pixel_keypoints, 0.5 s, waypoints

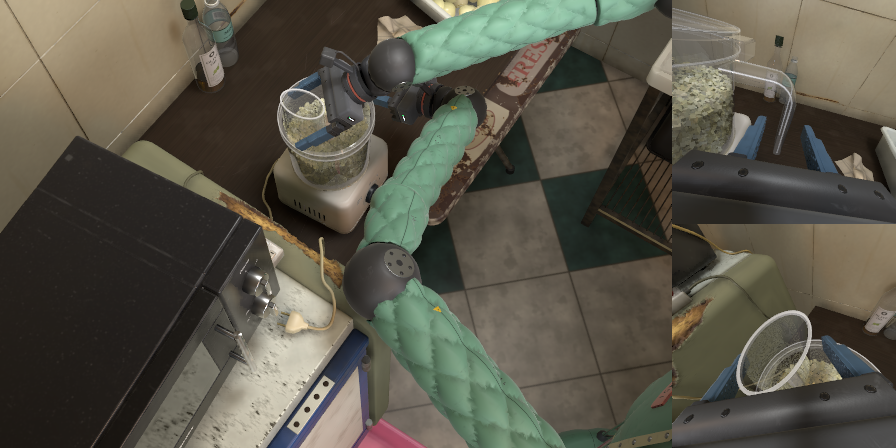R -66 -191 1526, -79 37 50, -14 -89 43, 101. L 74 -285 1715, -82 -32 48, 51 -79 35, 49. Camera 1632, -5 -43 -90

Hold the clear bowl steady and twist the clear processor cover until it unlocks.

R514298501464370507459315495 L585311501537284496532295506
